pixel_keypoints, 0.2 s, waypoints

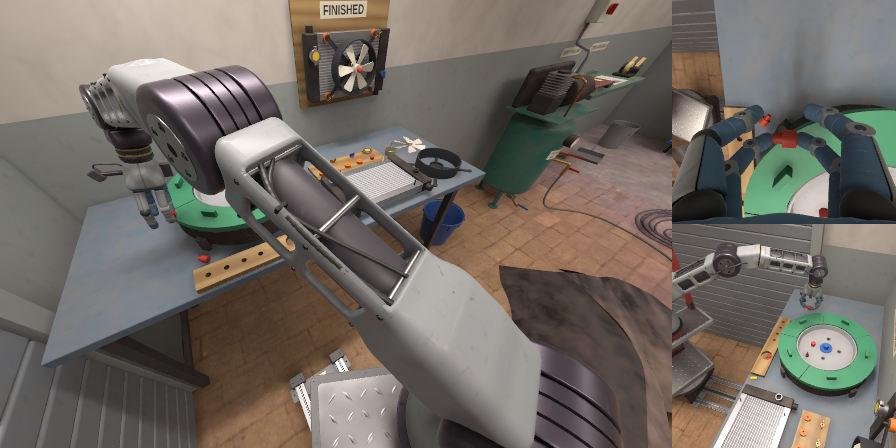R -448 -22 577, -9 82 57, -52 -53 67, 44, tips 18 -30 147, 18 30 147, -18 21 145, -18 -21 146. Base. Camera 551, 0 -69 -72

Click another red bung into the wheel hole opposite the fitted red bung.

R363385640364457597359441593t500500500i500501500m500490497r500510497 B500500500
